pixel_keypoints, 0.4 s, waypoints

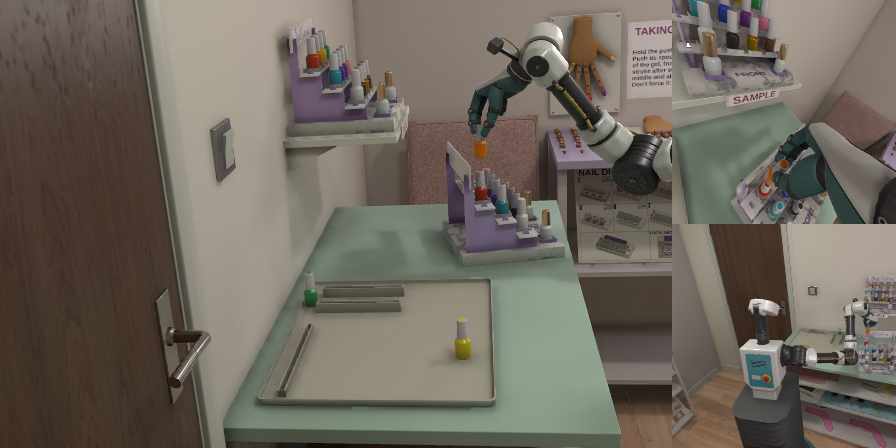R 311 -202 1820, -23 96 18, -44 -27 86, 10, tips 15 34 124, 23 59 125, 6 60 126, -10 43 56, -22 42 51. Base. Camera 691, -8 -95 -31

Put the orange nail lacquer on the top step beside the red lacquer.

R655313531643395535639392531t500513496i499496499m500492497r500500500l501499501 B500500500
